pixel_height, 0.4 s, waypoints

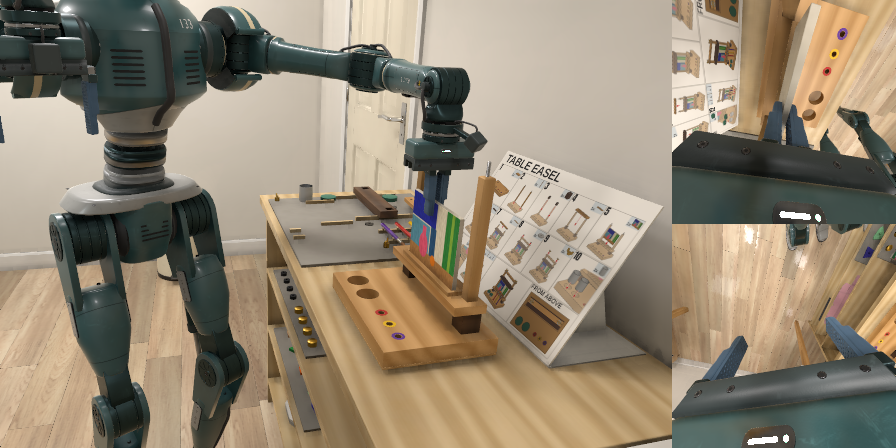R -394 130 730, 0 100 0, 71 0 71, 110. L 184 274 891, 0 100 0, -96 0 -27, 7. Base. Camera 483, 1 33 94, 100 -4 0

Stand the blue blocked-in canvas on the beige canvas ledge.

R046128353 L433209206499502500493 B500500500
